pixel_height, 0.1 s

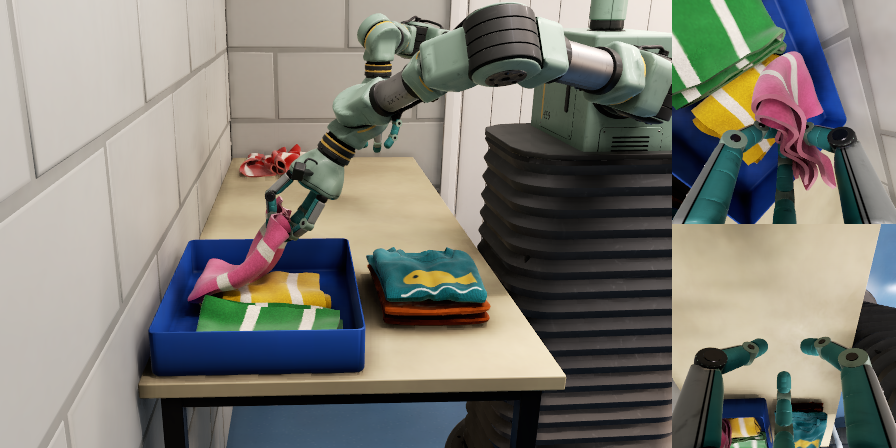R 94 317 1548, 0 100 0, 87 0 -50, 44, tips 0 -30 147, 26 15 147, -26 15 146. L -88 374 1100, -55 83 -5, -83 -55 -8, 12, tips 0 17 147, 10 -7 147, -11 -4 147. Base. Camera 506, 0 31 95, 100 -1 0

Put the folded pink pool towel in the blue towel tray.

R375142189500500500499t500500500i500500500m500500500 L289235120500500502488t500482491i480513486m522511485 B500500500
